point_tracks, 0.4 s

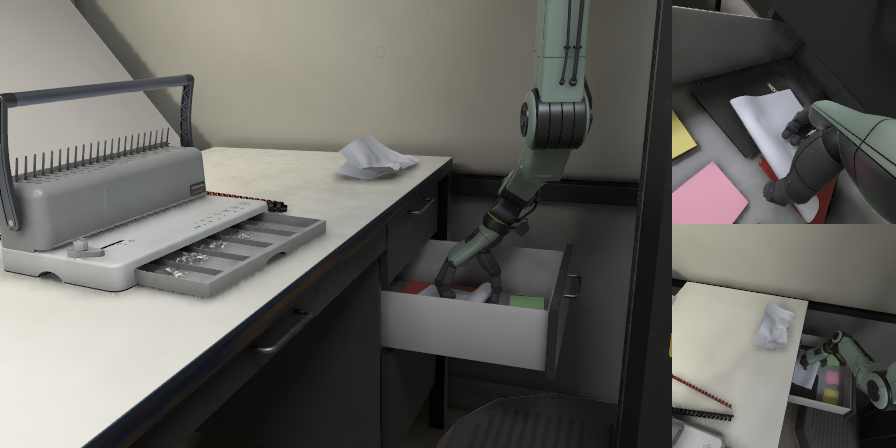R 306 166 1503, 16 95 26, -98 12 16, 77, tips 19 11 149, 27 108 149, 5 106 149, -17 102 146. Camera 619, -3 -96 -27
0: (466.2, 246.7, 1.471)
1: (494.4, 295.0, 1.495)
2: (450.3, 299.6, 1.510)
3: (0.019, 0.011, 0.149)
4: (0.027, 0.108, 0.149)
5: (0.005, 0.106, 0.149)
6: (-0.017, 0.102, 0.146)

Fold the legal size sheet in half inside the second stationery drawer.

0: (466.4, 246.9, 1.470)
1: (495.0, 294.4, 1.494)
2: (453.7, 300.1, 1.509)
3: (0.020, 0.011, 0.149)
4: (0.027, 0.100, 0.150)
5: (0.005, 0.102, 0.150)
6: (-0.016, 0.102, 0.146)
